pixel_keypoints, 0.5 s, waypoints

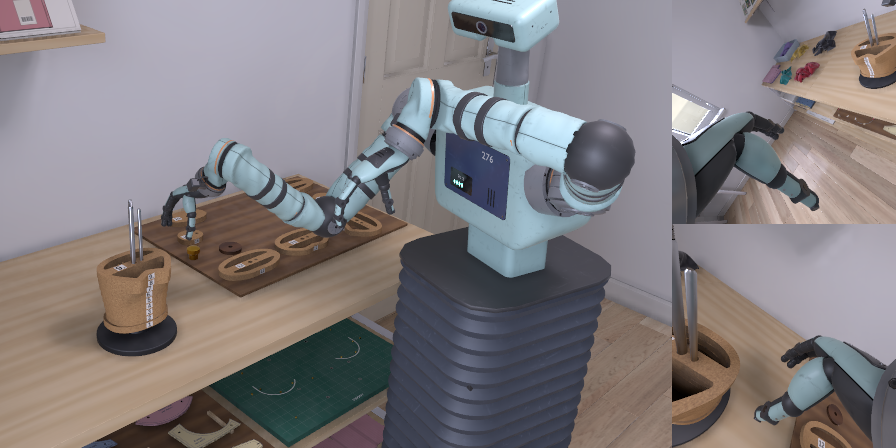R -328 8 1610, -25 94 24, -71 -35 62, 67, tips 13 -1 104, 18 79 106, 3 79 106. L 46 -16 1247, -6 90 42, 86 -17 48, 81, tips 13 10 103, 18 -89 104, 3 -90 105. Base. Camera 1668, 6 -90 -42

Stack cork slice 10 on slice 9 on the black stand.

R401413554392496561382481553t500514500i500486499m500485500 L534378500553476500501491500 B500500500
